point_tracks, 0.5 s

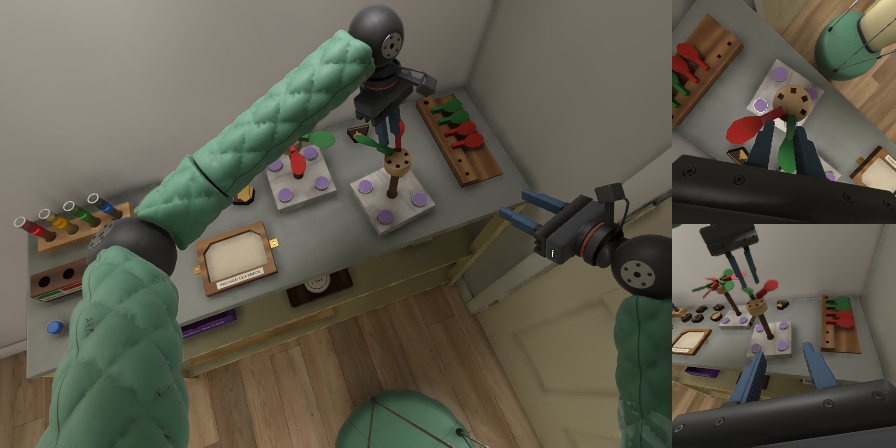R 324 -34 647, -50 -44 74, 80 -56 20, 47. L 109 -184 741, 22 53 82, -67 69 -27, 25. Base. Camera 1696, -5 -41 -91
0: (585.0, 235.5, 0.558)
1: (503.6, 214.4, 0.640)
2: (529.8, 193.8, 0.654)
10: (381.3, 83.2, 0.643)
11: (381.2, 140.0, 0.735)
12: (395.3, 126.2, 0.747)
base: (0.000, 0.000, 0.000)

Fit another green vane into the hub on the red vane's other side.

0: (585.4, 235.3, 0.558)
1: (504.0, 214.3, 0.641)
2: (530.1, 193.7, 0.655)
10: (418.5, 52.2, 0.663)
11: (402.1, 108.2, 0.761)
12: (423.1, 104.2, 0.763)
